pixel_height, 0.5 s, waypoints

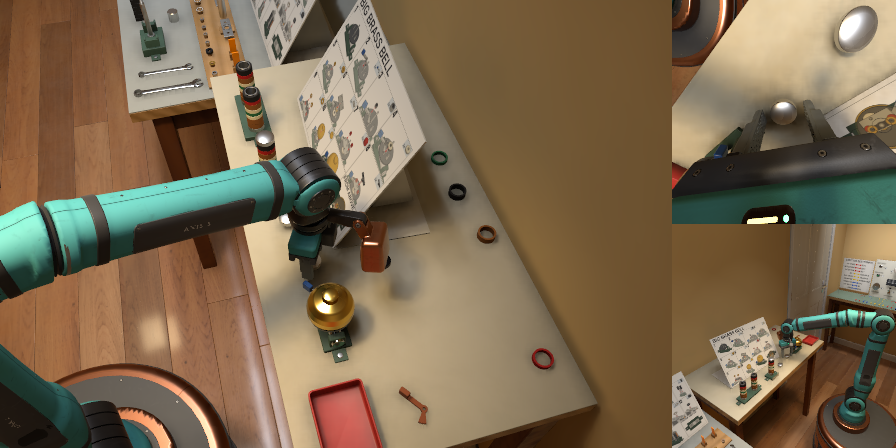R -45 936 593, 0 100 1, 23 -1 97, 53. Camera 959, 0 81 58, 100 0 0

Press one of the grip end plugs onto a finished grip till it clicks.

R311258024500500500447
